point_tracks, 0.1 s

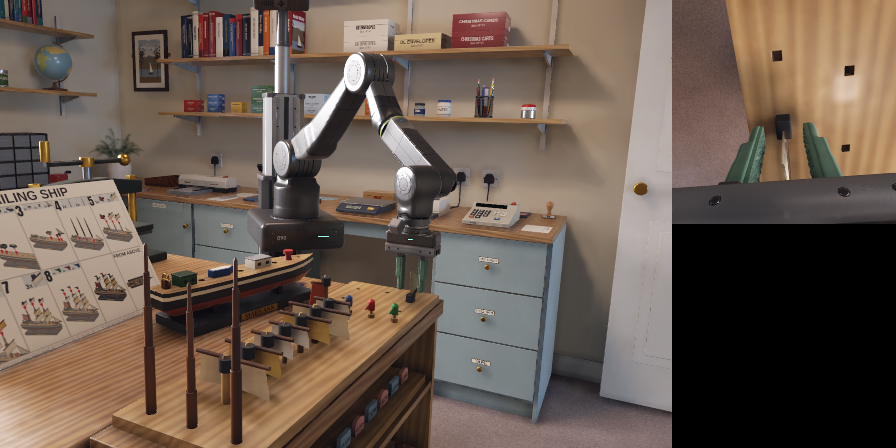R 164 134 1223, -3 98 18, -89 -11 44, 36. Base. Camera 403, 3 -98 -18
0: (412.7, 230.3, 1.201)
1: (422.0, 286.0, 1.210)
2: (397.9, 282.1, 1.235)
base: (0.000, 0.000, 0.000)

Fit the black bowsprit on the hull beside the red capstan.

0: (412.6, 237.0, 1.204)
1: (421.9, 292.6, 1.213)
2: (397.9, 288.5, 1.238)
